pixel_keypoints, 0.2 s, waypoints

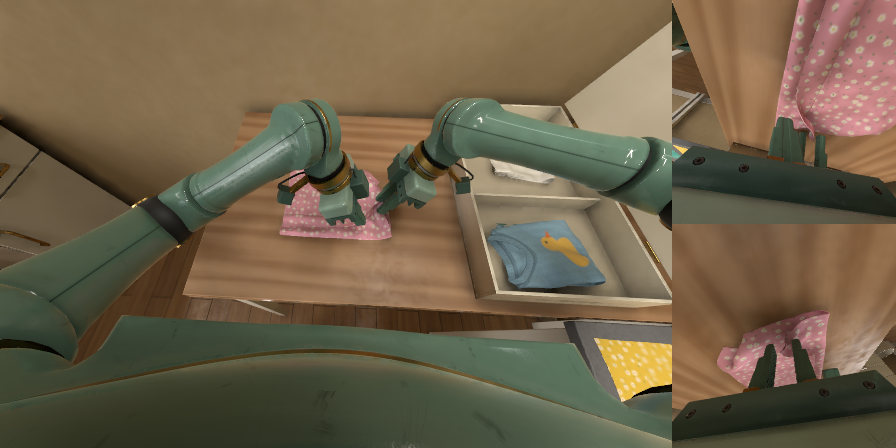R 103 -46 493, -43 46 78, -4 85 -53, 23. L 46 -10 447, 41 50 76, 7 -85 52, 0. Base. Head 3 64. Camera 459, 0 -44 -90

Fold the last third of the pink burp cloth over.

R585414500545458496546478505 L497431500522482503522498496 B500500500
